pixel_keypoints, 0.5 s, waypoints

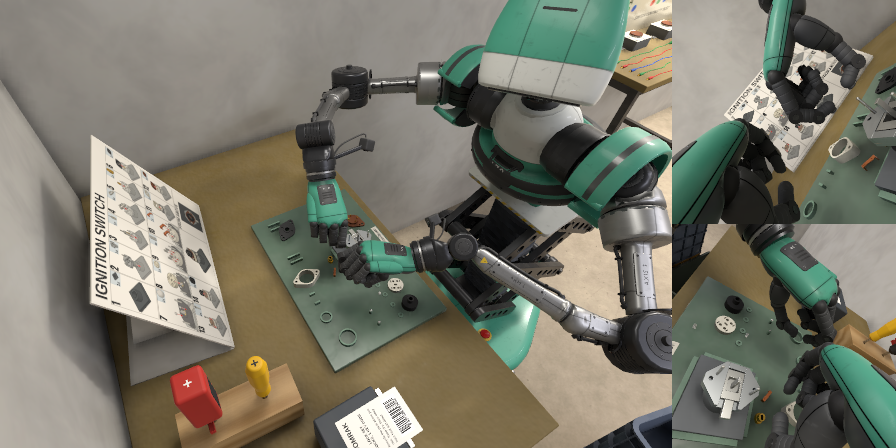R -3 30 856, -1 67 74, 24 72 -65, 11, tips 17 28 107, 18 64 108, 6 44 74, -10 40 66, -21 39 59. L 26 110 786, -59 66 47, 81 49 33, 2, tips 18 -34 106, 18 -60 108, 6 -44 75, -10 -40 66, -22 -39 59. Base. Camera 745, 0 -67 -74

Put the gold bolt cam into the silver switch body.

R494497559491545549493557555t500502499i500500500m500500500r500499500l500500500 L552524500518586501507577498t500500500m500500500r500500500l500500500 B500500500
